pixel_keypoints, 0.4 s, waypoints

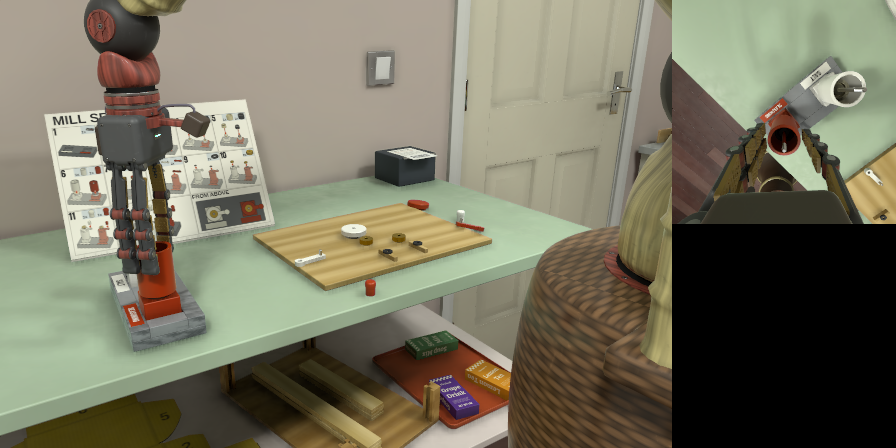R -242 32 747, 2 94 33, 16 -33 93, 58. Camera 1253, -2 -94 -33

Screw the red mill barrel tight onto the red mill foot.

R306401501332546513304524488
